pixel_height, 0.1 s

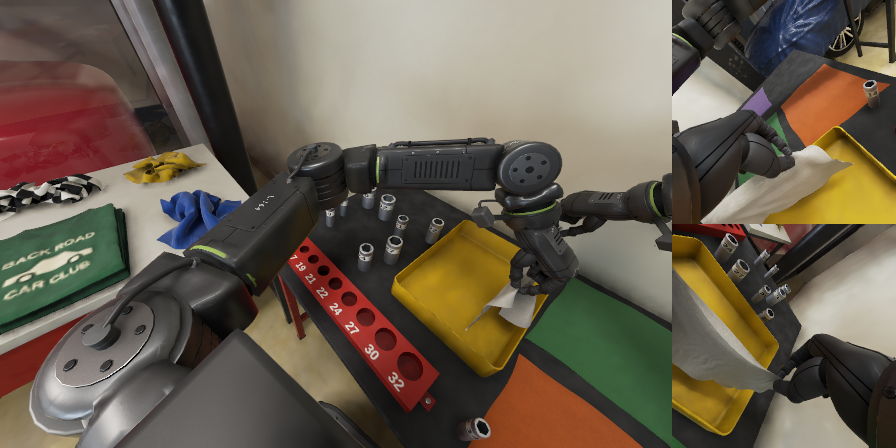R 463 332 323, 20 97 16, -62 0 78, 0, tips 12 34 103, 14 46 105, 6 38 53, -9 36 47, -18 35 43. L 306 333 197, 1 100 1, -62 0 78, 0, tips 11 -34 104, 14 -46 105, 6 -38 55, -8 -35 49, -18 -35 44. Base. Head 36 44. Camera 509, 0 69 72, 100 0 0

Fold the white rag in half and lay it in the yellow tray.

R558232172500500500500t502511496i502488495m500500501r500499500l500500500 L518286172498500501500t502495498i501504499m500500500r500500500l500500500 B500500500
